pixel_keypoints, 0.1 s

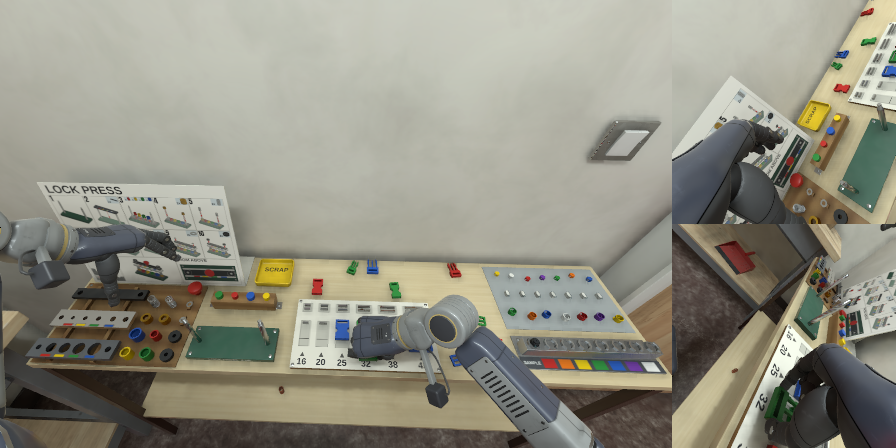R 69 282 619, 0 59 81, -100 -3 2, 22, tips 14 21 124, 15 71 125, 7 45 63, -10 42 56, -22 42 51. L -348 95 527, 0 72 70, -54 59 -60, 96, tips 15 12 123, 21 -106 124, 4 -106 125, -13 -107 122, -28 -104 102. Base. Camera 1482, 0 -71 -70

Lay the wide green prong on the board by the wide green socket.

R536677506536698505524696505t501515497i502486497m500500500r500500500l500500500 L274508500 B500500500
